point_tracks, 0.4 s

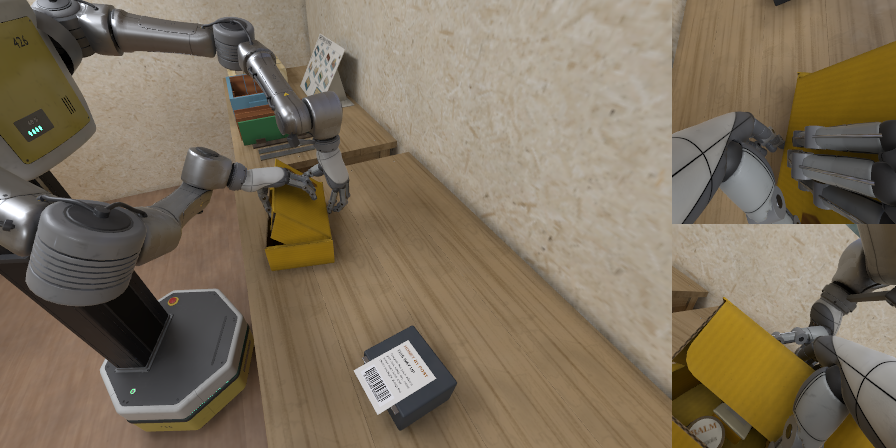R -121 -58 816, 38 62 68, 88 -46 -8, 104, tips 9 -7 133, 25 113 134, 6 113 135, -12 114 131. L -48 -84 846, -41 39 82, -69 -73 0, 103, tips 9 10 133, 25 -106 137, 7 -112 135, -11 -113 132. Base. Camera 614, -6 -74 -67
0: (265.2, 167.5, 0.734)
1: (269.5, 211.9, 0.821)
2: (309.9, 190.1, 0.811)
3: (0.009, -0.007, 0.133)
4: (0.025, 0.113, 0.134)
5: (0.006, 0.113, 0.135)
6: (-0.012, 0.114, 0.131)
10: (335.4, 169.2, 0.747)
11: (302.2, 176.2, 0.846)
12: (332.8, 208.6, 0.846)
13: (0.009, 0.010, 0.133)
14: (0.025, -0.106, 0.137)
15: (0.007, -0.112, 0.135)
16: (-0.011, -0.113, 0.132)
base: (0.000, 0.000, 0.000)

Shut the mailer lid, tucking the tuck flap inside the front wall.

0: (265.5, 167.4, 0.733)
1: (270.0, 211.7, 0.820)
2: (310.0, 190.1, 0.811)
3: (0.009, -0.006, 0.134)
4: (0.025, 0.113, 0.135)
5: (0.007, 0.113, 0.135)
6: (-0.012, 0.113, 0.131)
10: (335.0, 169.3, 0.747)
11: (302.3, 176.5, 0.846)
12: (332.1, 208.5, 0.846)
14: (0.026, -0.102, 0.137)
16: (-0.011, -0.112, 0.132)
